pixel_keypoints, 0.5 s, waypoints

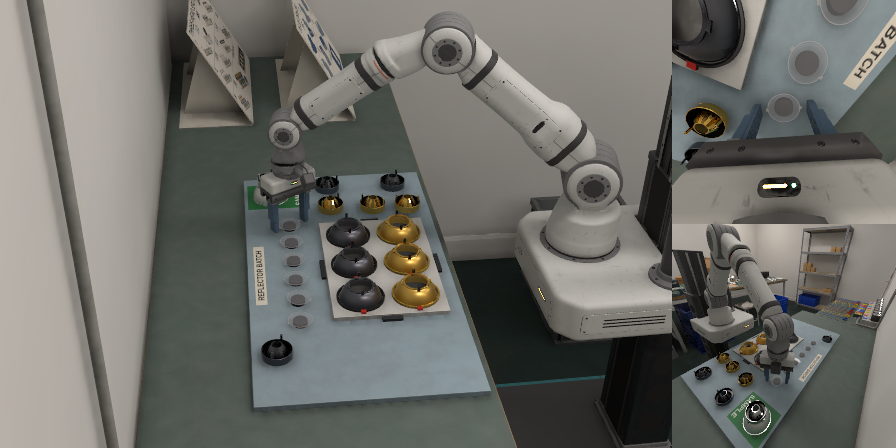R -101 -7 2091, 0 84 54, -81 32 -49, 64. Base. Camera 1166, 0 -84 -54

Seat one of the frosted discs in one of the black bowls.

R452414496468478494440493499 B500500500
